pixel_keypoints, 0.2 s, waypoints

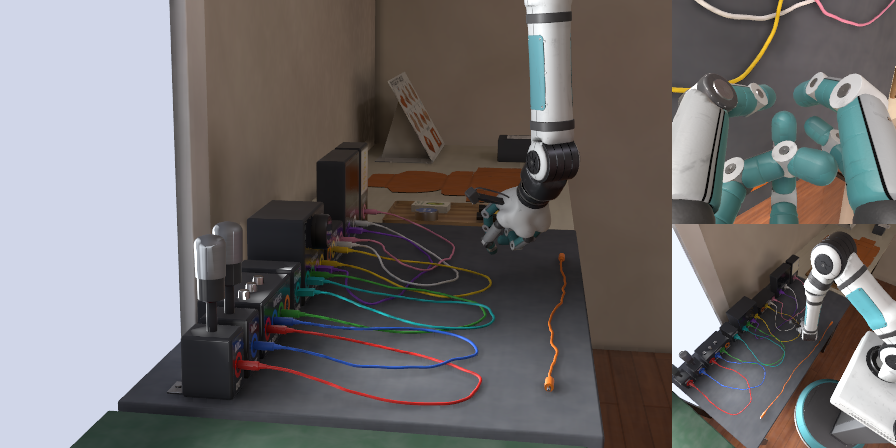R 311 36 1942, -19 57 80, 85 -31 42, 23, tips 0 -24 146, 25 -8 147, 15 21 147, 5 -7 131, 20 7 93. Base. Camera 519, 0 -98 -21

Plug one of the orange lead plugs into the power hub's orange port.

R702470516678527519695519515t500500501i500500500m500500500r500500500l500500500 B500500500
